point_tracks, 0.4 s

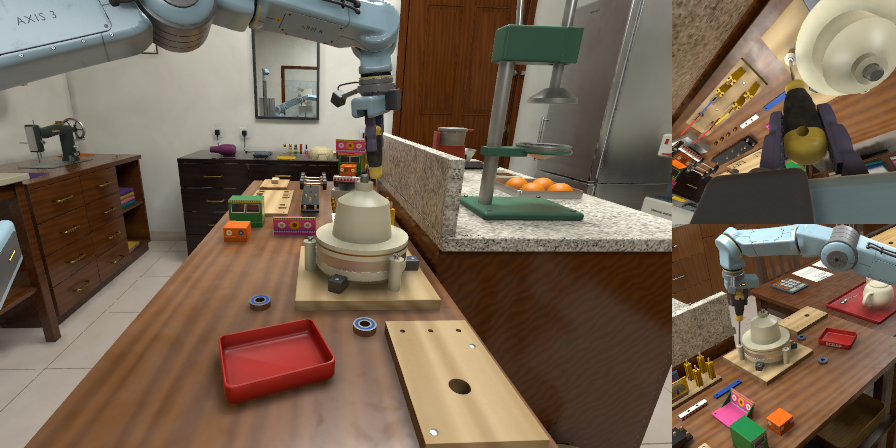R 83 -163 699, 8 93 36, -43 36 -83, 31. Base. Camera 312, 2 -95 -31
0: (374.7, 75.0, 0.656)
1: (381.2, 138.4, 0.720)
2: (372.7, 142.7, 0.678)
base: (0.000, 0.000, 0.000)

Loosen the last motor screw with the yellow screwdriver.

0: (366.1, 77.6, 0.658)
1: (367.6, 142.4, 0.708)
2: (373.1, 143.2, 0.691)
